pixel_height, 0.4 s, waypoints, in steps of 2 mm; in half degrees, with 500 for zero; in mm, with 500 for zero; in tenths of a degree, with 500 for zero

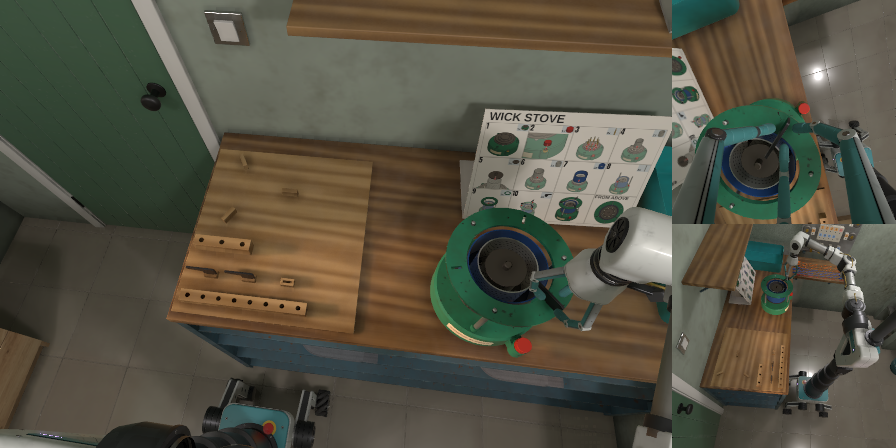R 372 776 223, 4 100 5, -81 7 -59, 30, tips 0 -22 199, 18 10 199, -19 11 200. Base. Camera 1893, -4 89 45, 100 4 0

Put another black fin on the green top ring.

R526289574500500500499t500499500i499500500m500500500 B500500500
